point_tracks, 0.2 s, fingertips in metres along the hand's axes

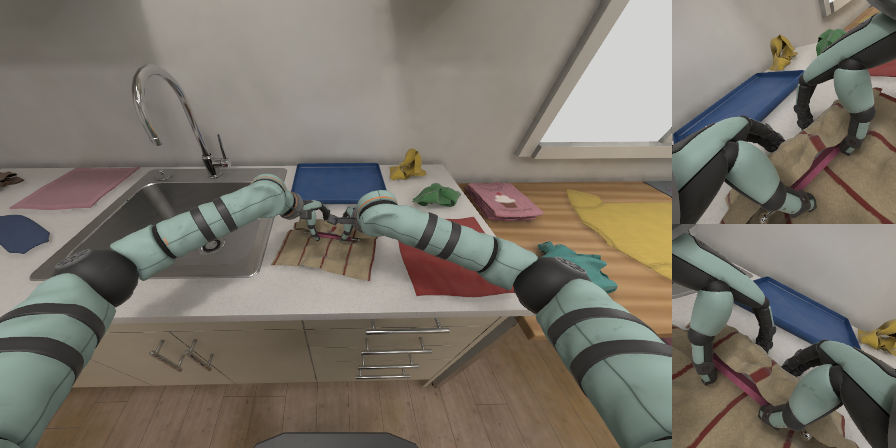R 19 24 611, -34 65 68, 9 -70 71, 42, tips 13 17 104, 18 70 106, 4 72 105. L -37 13 621, 32 76 56, -40 65 -65, 56, tips 13 -5 105, 18 -73 105, 4 -73 105. Base. Head 0 35. Camera 1361, 0 -73 -68
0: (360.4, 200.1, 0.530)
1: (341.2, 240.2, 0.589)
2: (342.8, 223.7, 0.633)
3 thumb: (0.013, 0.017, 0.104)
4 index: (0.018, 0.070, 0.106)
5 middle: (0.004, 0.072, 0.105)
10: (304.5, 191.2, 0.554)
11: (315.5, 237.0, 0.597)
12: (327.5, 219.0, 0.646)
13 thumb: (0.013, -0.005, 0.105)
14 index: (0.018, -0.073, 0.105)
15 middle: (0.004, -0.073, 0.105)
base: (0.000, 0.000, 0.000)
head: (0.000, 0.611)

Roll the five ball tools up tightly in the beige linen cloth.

0: (360.7, 200.5, 0.530)
1: (341.7, 238.3, 0.595)
2: (342.9, 226.0, 0.628)
3 thumb: (0.013, 0.019, 0.104)
4 index: (0.018, 0.066, 0.105)
5 middle: (0.004, 0.067, 0.105)
10: (304.6, 191.6, 0.554)
11: (315.9, 236.8, 0.599)
12: (327.3, 219.8, 0.645)
13 thumb: (0.013, -0.006, 0.105)
14 index: (0.018, -0.071, 0.105)
15 middle: (0.004, -0.071, 0.105)
